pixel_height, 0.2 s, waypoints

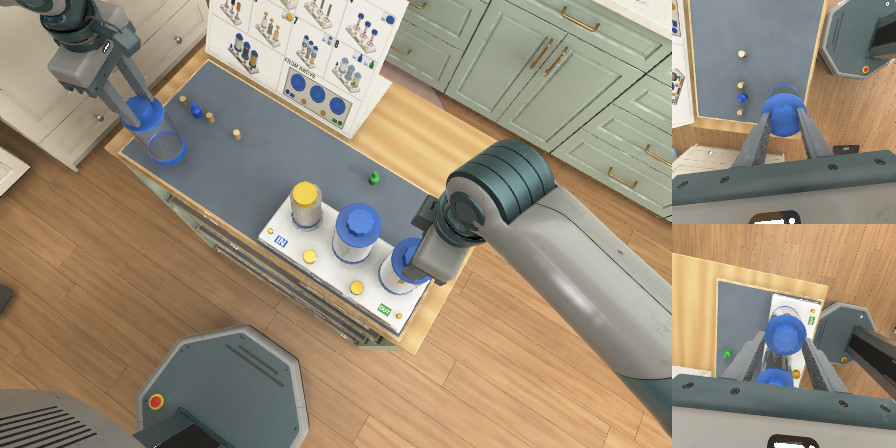R 161 569 135, 0 100 0, -51 0 -86, 62. L -319 603 403, 0 100 0, -29 0 -96, 42. Base. Camera 785, 5 95 30, 100 -5 0

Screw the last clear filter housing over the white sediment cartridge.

R431251247500461500500 L138094239500473500490 B500500500
